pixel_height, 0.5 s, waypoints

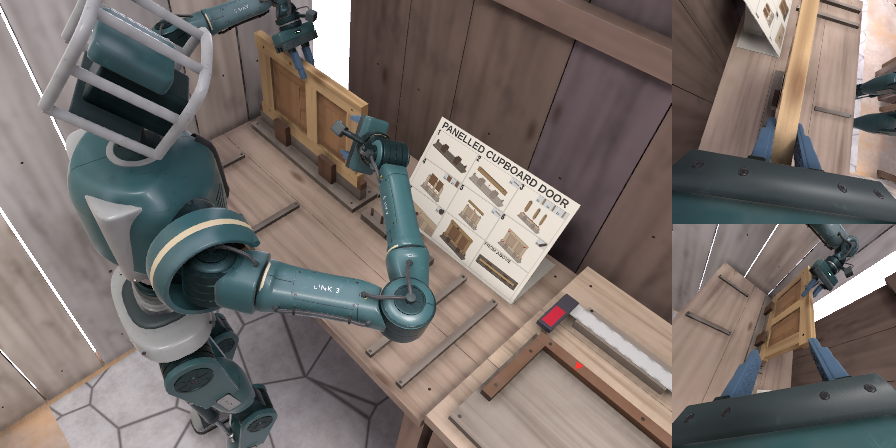R 39 777 932, -31 46 83, 29 -79 54, 67. L -71 849 1287, 34 85 -40, -76 0 -65, 24. Base. Camera 1170, 1 75 66, 100 -1 0

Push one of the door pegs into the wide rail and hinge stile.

R350135393 L307071319500500500525
